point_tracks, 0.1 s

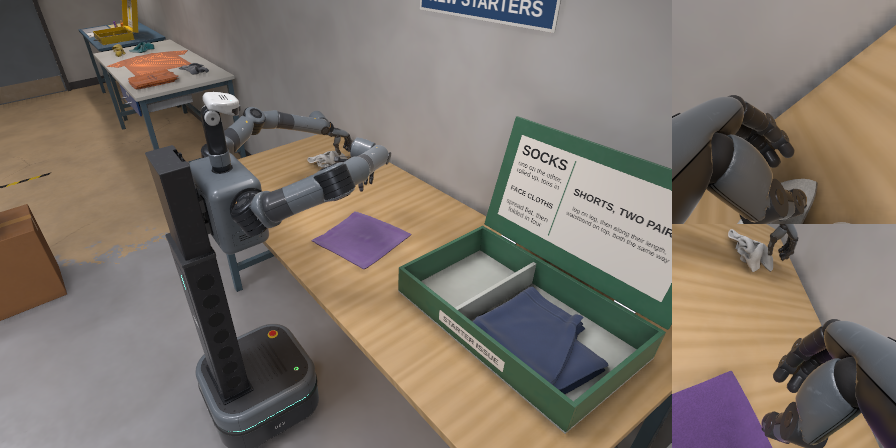R 99 -151 1781, 6 82 56, 15 -57 81, 32, tips 17 23 124, 26 71 125, 6 71 125, -15 71 121. L 38 -362 2308, 14 79 60, -83 42 -37, 34, tips 17 -22 123, 26 -71 124, 6 -72 124, -15 -72 121. Base. Camera 1076, -6 -83 -56
0: (360.1, 154.6, 1.713)
1: (360.3, 186.7, 1.760)
2: (361.7, 179.9, 1.802)
3: (0.017, 0.023, 0.124)
4: (0.026, 0.071, 0.125)
5: (0.006, 0.071, 0.125)
6: (-0.015, 0.071, 0.121)
10: (339.5, 127.1, 2.236)
11: (338.2, 151.4, 2.298)
12: (347.1, 147.4, 2.318)
13: (0.017, -0.022, 0.123)
14: (0.026, -0.071, 0.124)
15: (0.006, -0.072, 0.124)
16: (-0.015, -0.072, 0.121)
base: (0.000, 0.000, 0.000)

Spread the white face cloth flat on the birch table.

0: (360.1, 154.6, 1.713)
1: (360.3, 186.7, 1.760)
2: (361.8, 179.9, 1.802)
3: (0.016, 0.022, 0.124)
4: (0.026, 0.071, 0.124)
5: (0.006, 0.071, 0.124)
10: (339.5, 128.0, 2.246)
11: (338.2, 152.1, 2.308)
12: (347.1, 148.1, 2.328)
14: (0.026, -0.072, 0.124)
